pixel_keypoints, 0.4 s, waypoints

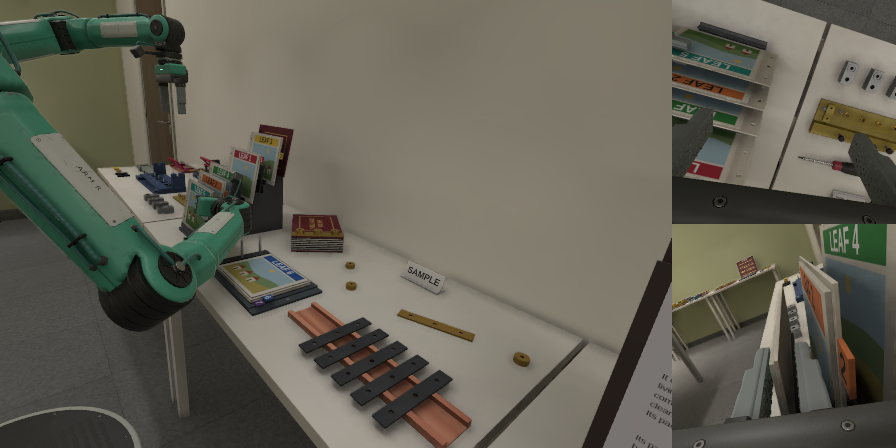R -373 -72 1014, -63 -28 73, 75 5 66, 18. L -485 -343 1059, -6 95 31, -71 -26 66, 110. Base. Camera 395, 6 -95 -31

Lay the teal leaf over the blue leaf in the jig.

R386476497367460504373461492 L334262500329326500347329500 B500500500
